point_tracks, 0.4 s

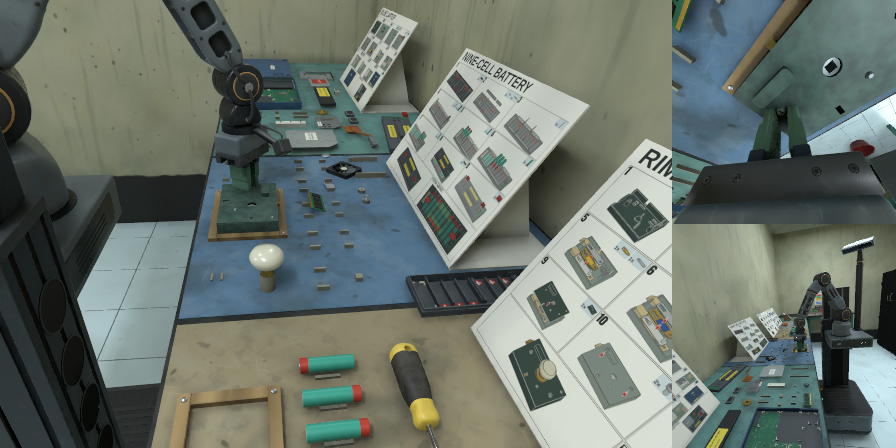R -175 -83 872, -3 86 51, -43 45 -78, 13. Base. Camera 1225, 4 -86 -51
0: (239.8, 119.5, 0.811)
1: (249.4, 177.0, 0.885)
2: (239.3, 183.3, 0.859)
base: (0.000, 0.000, 0.000)

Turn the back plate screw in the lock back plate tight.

0: (238.9, 121.5, 0.801)
1: (241.4, 179.1, 0.876)
2: (246.2, 186.1, 0.850)
